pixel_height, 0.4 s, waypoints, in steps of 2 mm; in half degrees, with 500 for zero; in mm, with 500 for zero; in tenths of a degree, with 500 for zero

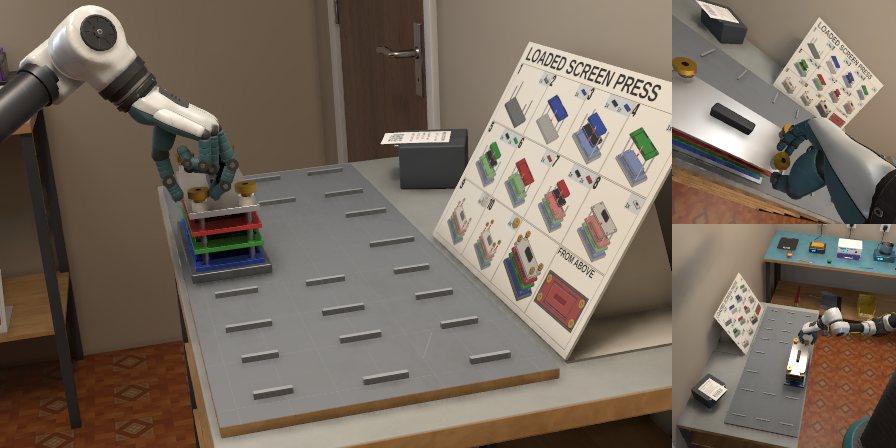R -200 334 1173, 0 100 0, 99 0 13, 32, tips 15 24 124, 24 70 125, 6 71 125, -10 40 66, -22 39 59. Base. Camera 1327, -2 32 95, 100 7 0

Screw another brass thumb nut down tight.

R196188497500500500501t500500500i501501500m500500500r500500500l500500500 B500500500
